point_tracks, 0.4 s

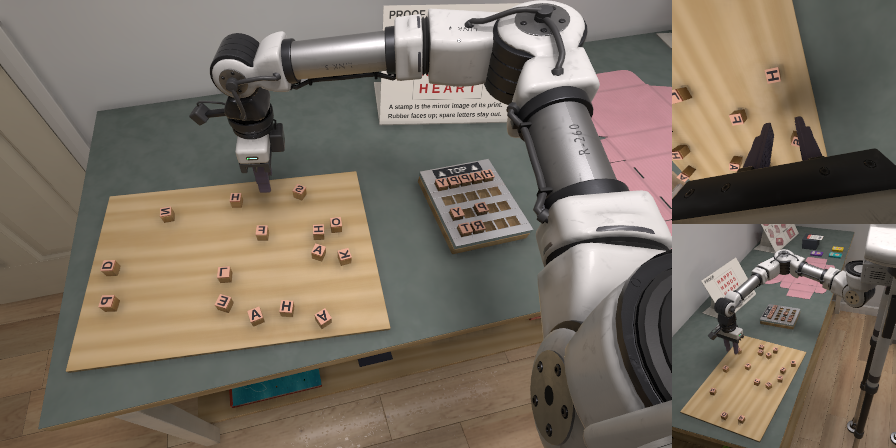R -129 -84 703, 0 57 82, -5 -82 57, 31. Base. Camera 612, 0 -56 -83
0: (252.3, 125.5, 0.604)
1: (263.4, 187.5, 0.688)
2: (264.9, 166.7, 0.717)
base: (0.000, 0.000, 0.000)

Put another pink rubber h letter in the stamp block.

0: (215.1, 136.0, 0.616)
1: (229.6, 195.4, 0.700)
2: (233.5, 174.5, 0.729)
